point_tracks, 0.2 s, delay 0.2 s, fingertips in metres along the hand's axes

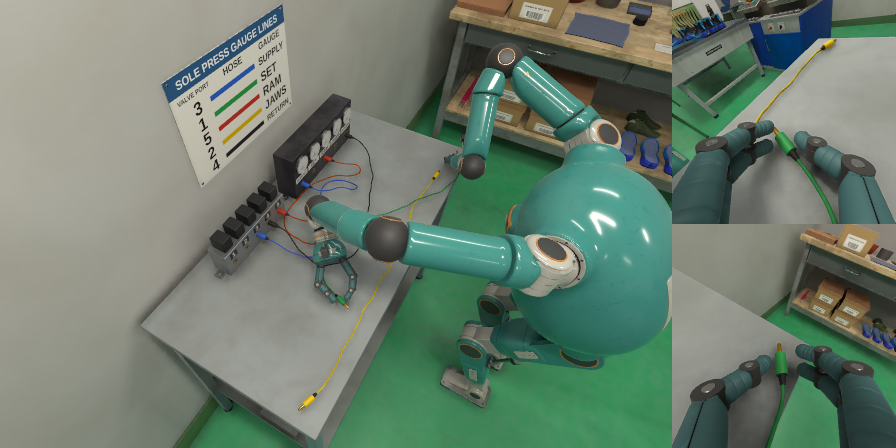R 429 -238 1369, 15 -32 94, 96 -17 -21, 26, tips 0 -22 145, 12 21 146, -12 21 147. L 10 185 1028, 24 97 -9, -95 25 16, 21, tips 0 20 145, 12 -19 146, -12 -19 146. Base. Camera 945, 1 -62 -78
0: (464.9, 159.8, 1.257)
1: (452.7, 155.3, 1.374)
2: (466.4, 152.5, 1.364)
3 thumb: (0.000, -0.022, 0.145)
4 index: (0.012, 0.021, 0.146)
5 middle: (-0.012, 0.021, 0.147)
10: (327.9, 249.5, 1.039)
11: (331.3, 296.4, 1.031)
12: (346.6, 292.8, 1.025)
13 thumb: (0.000, 0.020, 0.145)
14 index: (0.012, -0.019, 0.146)
15 middle: (-0.012, -0.019, 0.146)
base: (0.000, 0.000, 0.000)

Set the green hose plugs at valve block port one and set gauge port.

0: (464.2, 161.4, 1.262)
1: (452.0, 156.8, 1.380)
2: (465.6, 154.1, 1.370)
3 thumb: (0.000, -0.023, 0.145)
5 middle: (-0.012, 0.022, 0.147)
10: (327.9, 250.9, 1.045)
11: (330.5, 297.7, 1.039)
12: (347.3, 293.8, 1.031)
13 thumb: (0.000, 0.023, 0.146)
14 index: (0.012, -0.021, 0.146)
15 middle: (-0.012, -0.021, 0.146)
